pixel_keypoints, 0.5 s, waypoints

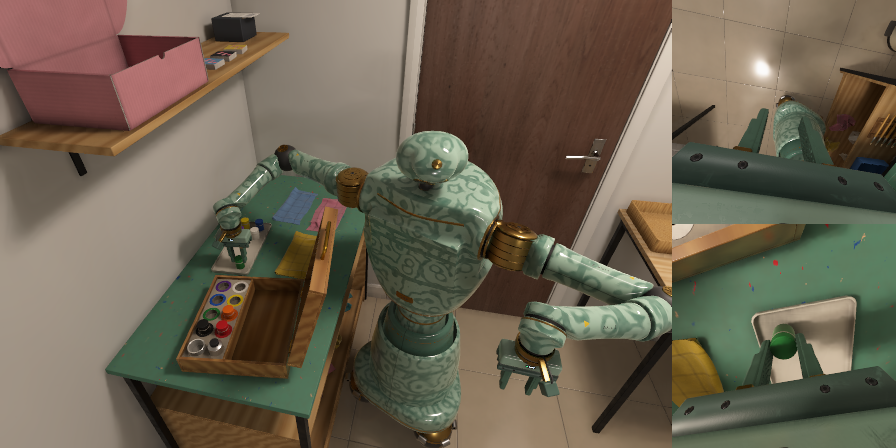R -347 123 1389, 3 79 61, -99 -5 12, 31. L 394 354 851, 2 80 60, -96 -15 23, 41. Base. Camera 1750, -2 -80 -60

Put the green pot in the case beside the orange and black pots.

R393494475403534478397534476 L693690500 B500500500
